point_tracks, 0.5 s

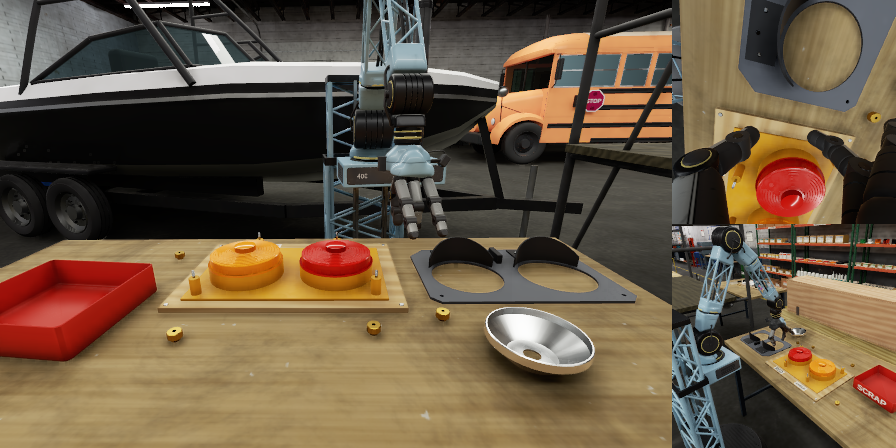R 159 -5 776, 2 96 27, 16 26 -95, 64, tips 0 -45 176, 30 124 157, 0 42 178, -30 124 157. Base. Camera 341, -1 -95 -31
0: (405.6, 168.8, 0.743)
1: (397.6, 216.5, 0.816)
2: (410.7, 225.8, 0.735)
3: (0.000, -0.045, 0.176)
4: (0.030, 0.124, 0.157)
5: (0.000, 0.042, 0.178)
6: (-0.030, 0.124, 0.157)
base: (0.000, 0.000, 0.000)

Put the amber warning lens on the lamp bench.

0: (349.0, 167.7, 0.724)
1: (344.9, 216.6, 0.796)
2: (354.5, 226.2, 0.718)
6: (-0.030, 0.124, 0.158)
base: (0.000, 0.000, -0.001)
